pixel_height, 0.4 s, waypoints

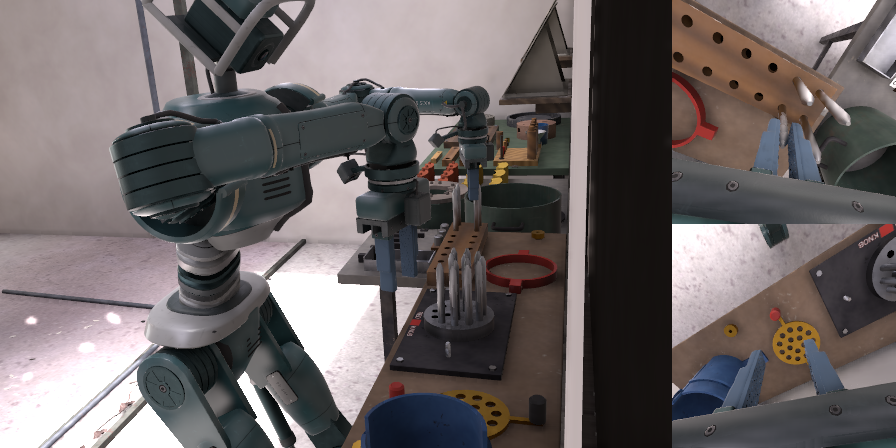R 56 340 832, 1 100 0, 59 0 81, 44. L 278 420 1475, 0 100 2, 6 -2 100, 11. Base. Camera 540, -3 30 95, 100 8 0

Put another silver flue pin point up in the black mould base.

L472174163500500500489
